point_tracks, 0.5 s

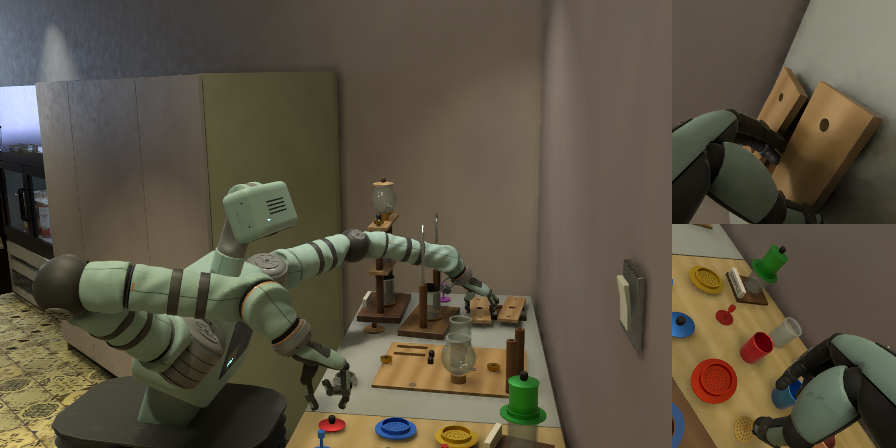R -12 284 1124, 3 98 21, 100 -4 5, 19, tips 13 18 104, 13 61 105, 5 37 62. L 423 254 2084, 9 84 53, -98 0 17, 52, tips 13 -7 105, 18 -72 105, 3 -72 105. Base. Camera 697, -3 -98 -20
0: (325.3, 330.6, 1.098)
1: (315.4, 402.6, 1.123)
2: (339.6, 401.4, 1.125)
3: (0.013, 0.018, 0.104)
4: (0.013, 0.061, 0.105)
5: (0.005, 0.037, 0.062)
10: (479.5, 276.5, 2.020)
11: (466.5, 309.1, 2.090)
12: (491.4, 309.5, 2.078)
13: (0.013, -0.007, 0.105)
14: (0.018, -0.072, 0.105)
15: (0.003, -0.072, 0.105)
base: (0.000, 0.000, 0.000)

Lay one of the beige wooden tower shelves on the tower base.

0: (325.5, 330.5, 1.098)
1: (315.5, 402.5, 1.123)
2: (339.7, 401.2, 1.125)
10: (479.6, 264.7, 2.014)
11: (469.3, 298.0, 2.082)
12: (488.7, 298.0, 2.073)
13: (0.015, -0.034, 0.100)
14: (0.017, -0.053, 0.103)
15: (0.004, -0.064, 0.104)
